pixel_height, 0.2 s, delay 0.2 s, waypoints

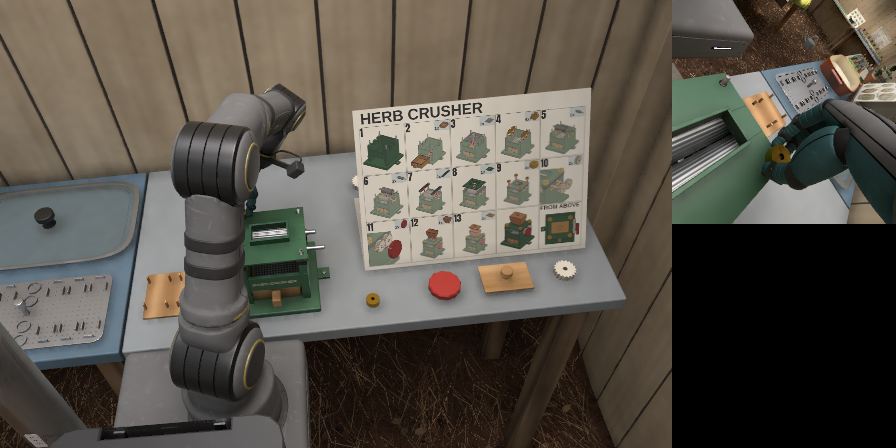R -212 817 754, 1 100 0, -93 1 -37, 16, tips 13 25 104, 18 53 105, 3 55 105. Base. Camera 956, -4 75 66, 100 5 0

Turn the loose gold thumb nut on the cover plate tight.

R238212141501621501485t502521492i499489496m501493497 B500501500
